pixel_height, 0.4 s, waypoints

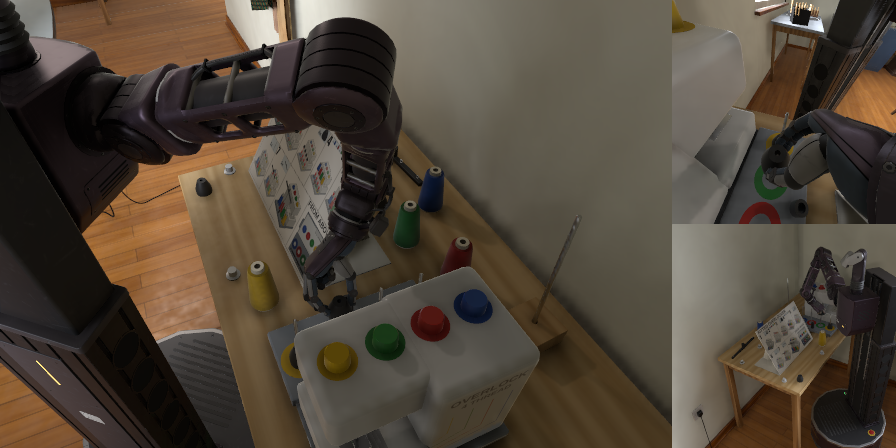R -14 621 427, 24 87 -43, -96 16 -23, 28, tips 12 16 105, 20 56 105, 6 58 105, -8 36 47, -18 35 43. Base. Camera 769, -2 72 70, 100 2 0

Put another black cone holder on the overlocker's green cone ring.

R337326080500500500485t502513497i499495499m500492497r500499500l501499501 B500500500
